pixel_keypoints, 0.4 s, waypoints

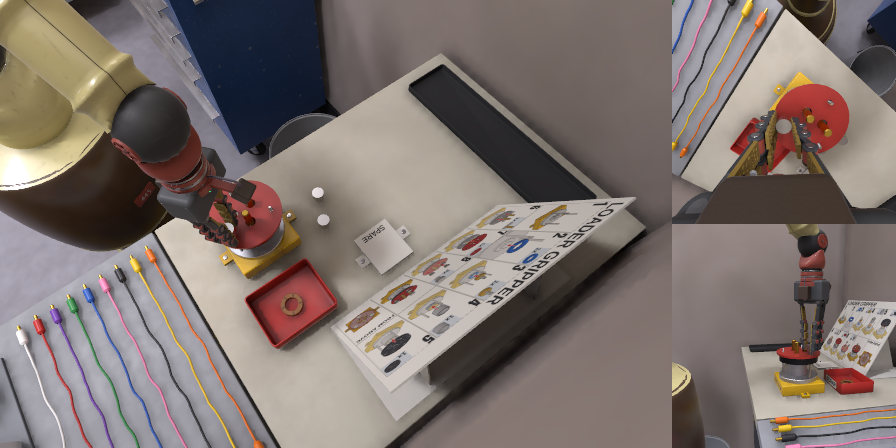R -186 7 706, 6 42 91, 25 -89 39, 22. Base. Camera 784, -5 -41 -91

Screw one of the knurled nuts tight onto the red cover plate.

R365453500385527495396482504 B500500500
